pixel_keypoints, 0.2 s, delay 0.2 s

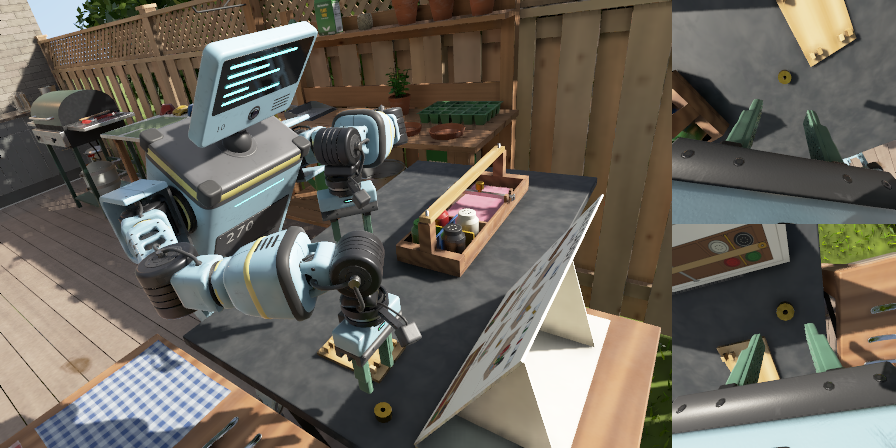R 64 234 664, 16 87 47, -61 46 -64, 49. L 38 38 867, 17 87 47, -98 20 -3, 50. Base. Camera 1425, -17 -87 -47

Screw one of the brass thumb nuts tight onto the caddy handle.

R529637504550700504528746504 L509457508502540508534529507 B500500500
